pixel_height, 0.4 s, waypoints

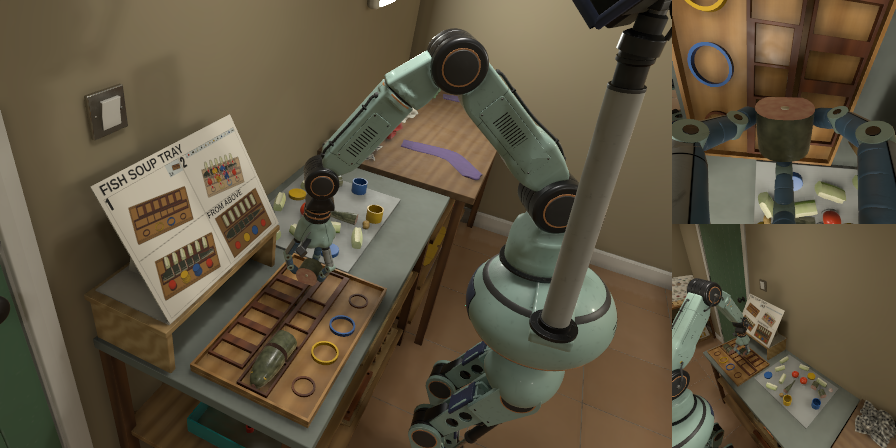R 27 766 932, 0 100 2, -67 -1 74, 45, tips 0 -36 146, 31 20 146, -16 9 146. Base. Camera 885, 6 56 83, 99 -11 0

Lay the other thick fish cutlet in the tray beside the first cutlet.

R297304096499511500485t500508498i490492497m507496496
